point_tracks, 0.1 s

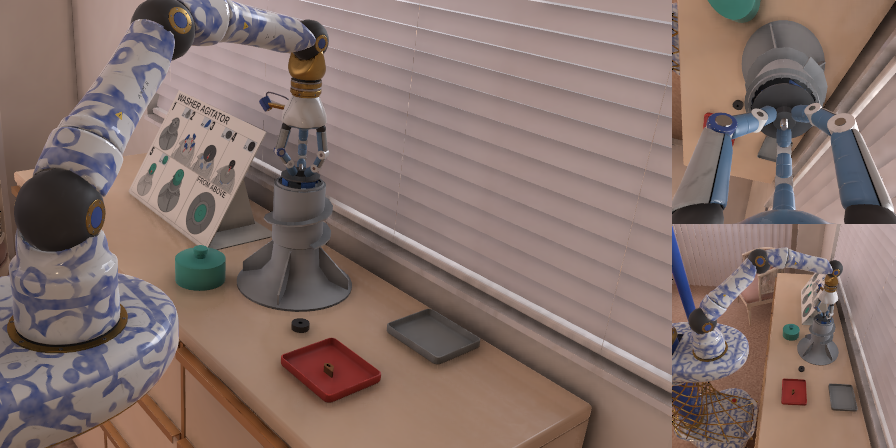R -69 -110 1491, -7 92 40, 85 -15 50, 19, tips 0 -18 145, 16 9 146, -14 8 146. Base. Camera 741, 7 -92 -39
0: (303.6, 108.9, 1.444)
1: (291.7, 168.9, 1.482)
2: (308.7, 166.7, 1.501)
3: (0.000, -0.018, 0.145)
4: (0.016, 0.009, 0.146)
5: (-0.014, 0.008, 0.146)
base: (0.000, 0.000, 0.000)

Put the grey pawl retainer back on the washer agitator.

0: (303.5, 108.8, 1.444)
1: (295.0, 168.4, 1.486)
2: (305.4, 167.1, 1.498)
3: (0.000, -0.006, 0.139)
4: (-0.001, -0.001, 0.136)
5: (0.004, 0.001, 0.136)
